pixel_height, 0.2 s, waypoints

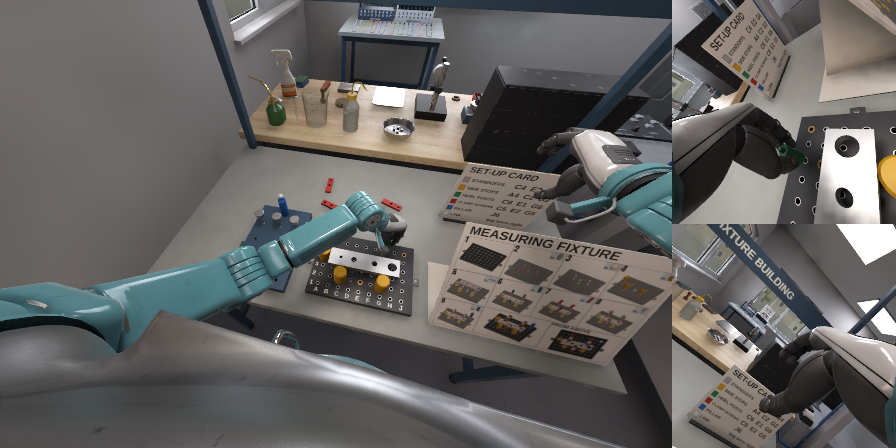R 378 275 321, 14 83 54, 20 -56 80, 65, tips 15 6 125, 24 87 125, 7 87 126. L 155 584 363, 0 100 0, -85 0 -53, 11, tips 15 -32 124, 24 -57 126, 6 -58 125. Base. Head 14 53. Camera 659, 0 80 60, 100 0 0

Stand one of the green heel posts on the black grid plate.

R545171384500500500501t500500500i500500500m500500500 L387242073500500500489t501494498i499503499m501503499 B500500500
